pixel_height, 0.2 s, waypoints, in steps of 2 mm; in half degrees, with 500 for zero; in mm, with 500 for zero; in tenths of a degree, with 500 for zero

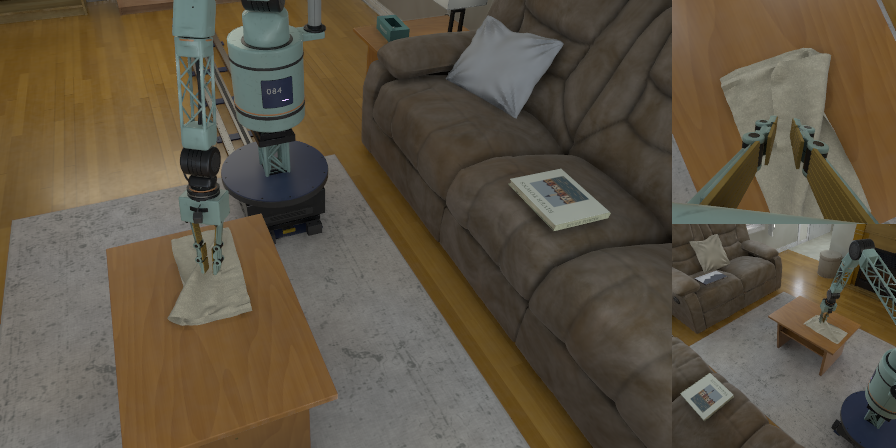R -362 1156 1103, -2 97 -22, -98 2 18, 24. Base. Camera 1688, 1 67 75, 100 -1 0

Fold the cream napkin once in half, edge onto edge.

R207272267507517495501 B500500500
